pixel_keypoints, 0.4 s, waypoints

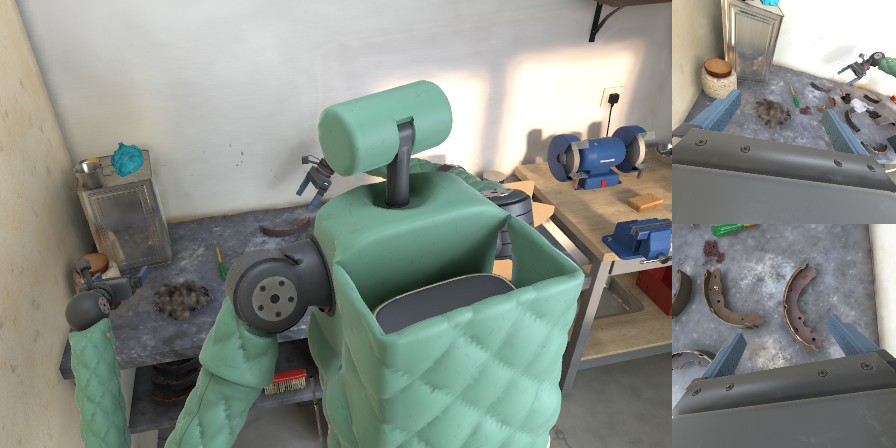R -116 -89 2024, -55 79 26, -37 -52 78, 110. L -539 128 1370, -2 -29 96, 99 -15 -2, 110. Base. Camera 1209, -4 -82 -57

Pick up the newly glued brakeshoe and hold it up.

R484431504470479511462462496 L268604500312569500261580500 B500500500
